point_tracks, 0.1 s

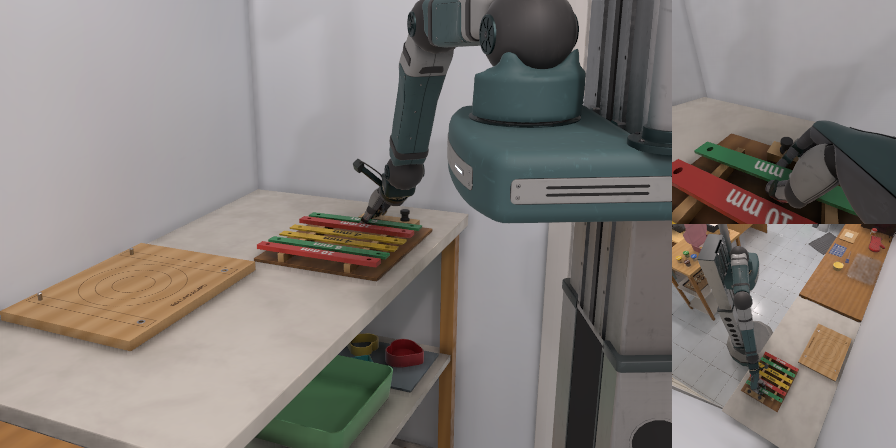R 70 -9 1768, -51 69 52, 44 -31 84, 9, tips 15 29 124, 16 63 126, 6 44 69. Base. Camera 587, -2 -95 -32
0: (395.2, 181.0, 1.705)
1: (363.5, 220.9, 1.755)
2: (368.8, 216.9, 1.780)
3: (0.015, 0.029, 0.124)
4: (0.016, 0.063, 0.126)
5: (0.006, 0.044, 0.069)
base: (0.000, 0.000, 0.000)

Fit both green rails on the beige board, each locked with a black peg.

0: (394.9, 178.0, 1.703)
1: (364.0, 217.5, 1.757)
2: (367.5, 214.8, 1.774)
3: (0.016, 0.040, 0.122)
4: (0.017, 0.053, 0.123)
5: (0.006, 0.044, 0.066)
